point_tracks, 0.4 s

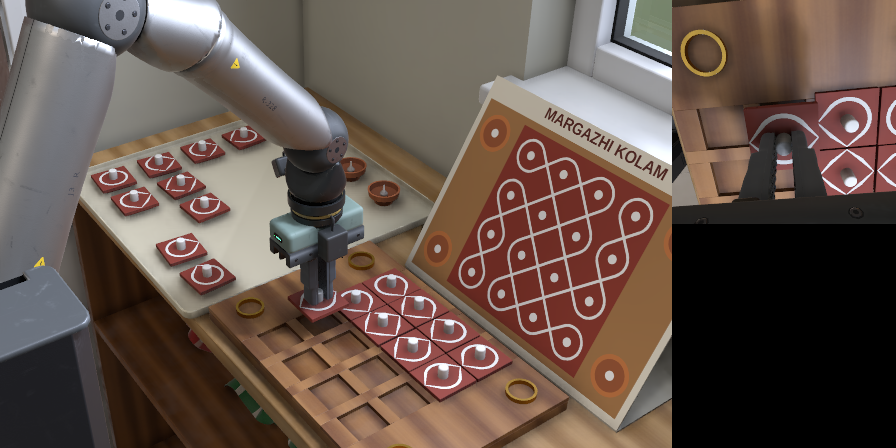R -23 86 1263, 1 83 56, 82 -32 47, 12. Camera 851, 0 -83 -56
0: (315.8, 212.3, 1.196)
1: (307.2, 294.5, 1.256)
2: (327.6, 285.7, 1.271)

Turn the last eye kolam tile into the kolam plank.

0: (317.0, 217.6, 1.202)
1: (312.0, 297.6, 1.264)
2: (324.8, 292.1, 1.274)
